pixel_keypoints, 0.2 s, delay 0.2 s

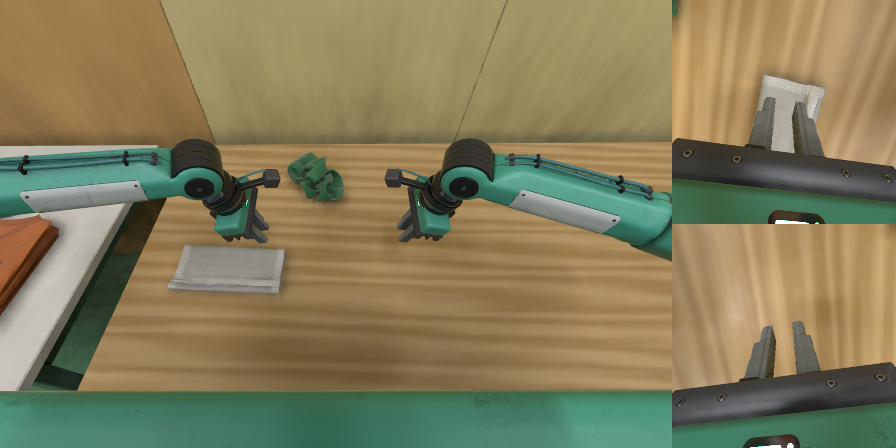R 144 16 625, -26 48 84, 0 -87 49, 19. L -157 17 624, 26 48 84, 1 87 -50, 19. Base. Head 0 52. Camera 1475, 0 -61 -79

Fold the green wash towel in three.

R597464500568522500566498500 L394465500424523500427499500 B509426500 E500500
